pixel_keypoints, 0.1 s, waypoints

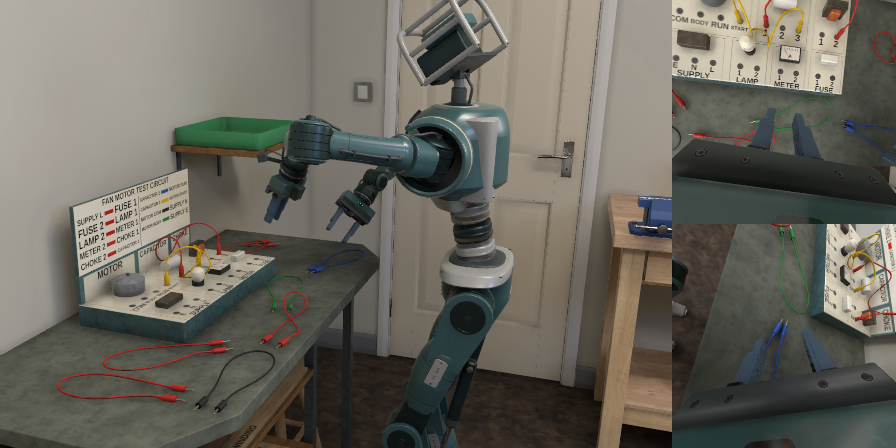R 5 26 2100, -55 77 -31, -75 -62 -21, 50. L -162 -20 1806, -40 81 42, 44 -24 87, 25. Base. Camera 701, 1 -96 -27

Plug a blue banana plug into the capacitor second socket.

R523471501507527504494504493 L454428500 B500500500
